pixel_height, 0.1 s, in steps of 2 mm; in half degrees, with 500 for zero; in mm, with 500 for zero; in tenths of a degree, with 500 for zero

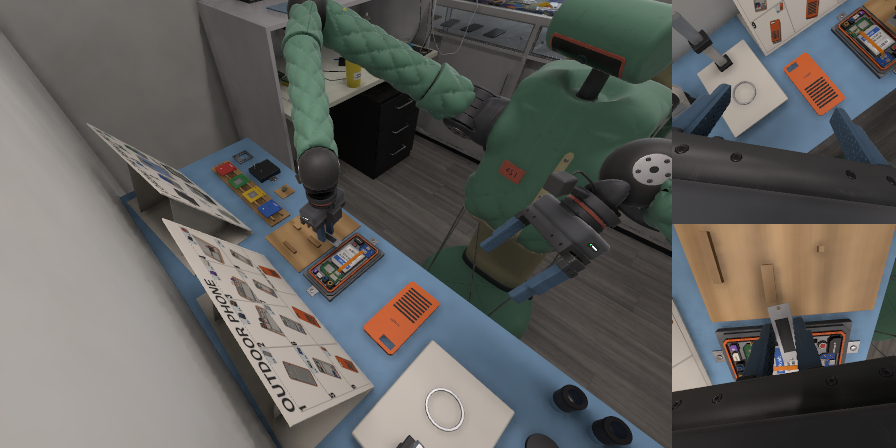R -49 596 490, 0 100 1, 63 -1 78, 21. L 251 416 264, -65 73 -19, 6 30 95, 110. Base. Camera 1483, -3 75 66, 100 4 0

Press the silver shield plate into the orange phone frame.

R325239443499504501498 L502266533 B500500500
